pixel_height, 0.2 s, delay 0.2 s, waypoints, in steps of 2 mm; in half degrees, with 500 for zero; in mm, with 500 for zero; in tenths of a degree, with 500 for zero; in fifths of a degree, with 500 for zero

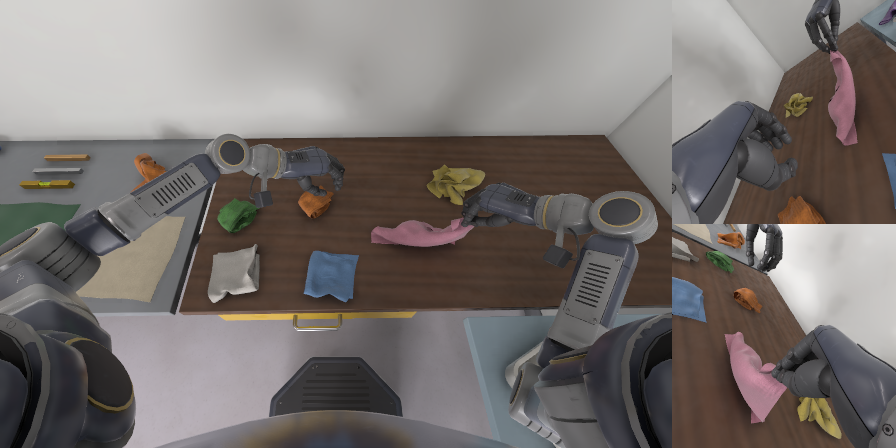R 292 504 326, -19 96 19, -70 -27 66, 0, tips 14 50 123, 22 50 125, 3 52 127, -13 47 122, -27 49 109. L -17 497 415, 36 92 12, -87 38 -30, 20, tips 15 -31 123, 21 -66 124, 4 -67 124, -12 -69 122, -28 -71 109. Base. Head 0 57. Camera 1469, 0 84 54, 100 0 0

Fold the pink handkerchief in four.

R468208486502500502500t506533479i497478489m502485492r500501500l500500500 L332194481499506505508t499506501i500497500m500497501r500500500l500500500 B501501500
